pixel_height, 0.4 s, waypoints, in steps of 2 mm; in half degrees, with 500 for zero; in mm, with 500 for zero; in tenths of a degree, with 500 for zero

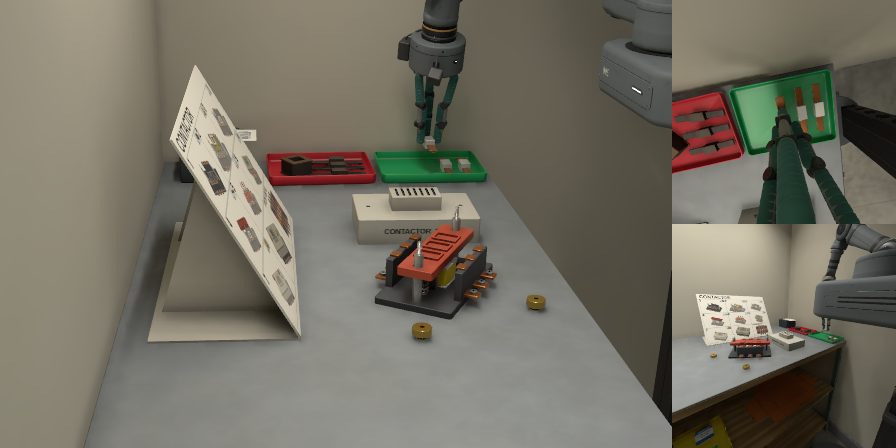R 184 502 1796, -3 98 21, 81 -10 58, 21. Base. Camera 1427, 0 36 93, 100 -1 0

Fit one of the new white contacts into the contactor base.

R428127489500467499493
